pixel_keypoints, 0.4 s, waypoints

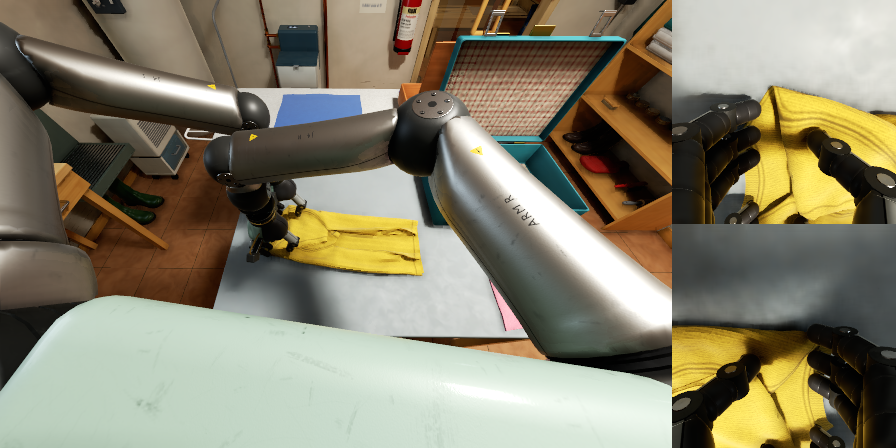R -157 61 613, 1 53 85, -99 -10 8, 37, tips 0 -28 145, 23 27 147, 0 27 147, -23 27 147. L -144 -37 673, 5 53 85, 99 7 -10, 37, tips 0 28 145, 23 -27 147, 0 -27 147, -23 -27 147. Base. Head 8 58. Camera 579, 0 -53 -85

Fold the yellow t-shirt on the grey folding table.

R430499505451534505434531504t500500500i500499500m500500500r500499500 L441442507463482505441480506t500500500i500500500m500500500r500501500 B500500500
